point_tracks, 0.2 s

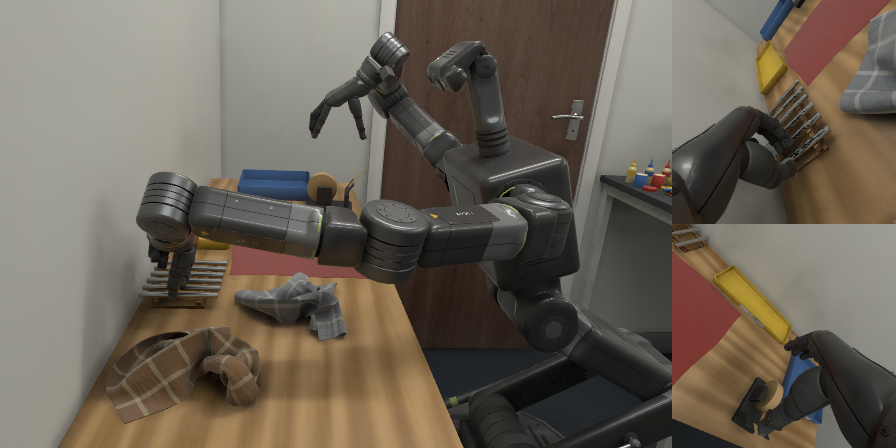R 7 -218 1309, -7 88 48, -99 -3 -10, 96, tips 15 -12 123, 21 106 124, 4 106 125, -13 107 122, -28 104 102. L -265 101 893, -27 87 42, 5 45 -89, 15, tips 15 -32 124, 24 -62 125, 6 -62 125, -10 -40 66, -21 -39 60. Base. Camera 1231, 6 -95 -32
0: (341.7, 83.5, 1.251)
1: (361.5, 134.1, 1.314)
2: (313.9, 131.9, 1.303)
3: (0.015, -0.012, 0.123)
4: (0.021, 0.106, 0.124)
5: (0.004, 0.106, 0.125)
6: (-0.013, 0.107, 0.122)
7: (-0.028, 0.104, 0.102)
10: (185.9, 221.4, 0.843)
11: (172.2, 290.4, 0.877)
12: (176.9, 278.7, 0.909)
13: (0.015, -0.032, 0.124)
14: (0.024, -0.062, 0.125)
15: (0.006, -0.062, 0.125)
16: (-0.010, -0.040, 0.066)
17: (-0.021, -0.039, 0.060)
base: (0.000, 0.000, 0.000)

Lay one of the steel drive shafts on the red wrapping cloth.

0: (341.6, 83.5, 1.251)
1: (361.5, 134.1, 1.314)
2: (313.9, 131.9, 1.303)
10: (184.8, 227.8, 0.835)
11: (172.5, 293.9, 0.880)
12: (177.4, 280.6, 0.910)
14: (0.024, -0.063, 0.125)
16: (-0.010, -0.040, 0.065)
17: (-0.021, -0.038, 0.060)
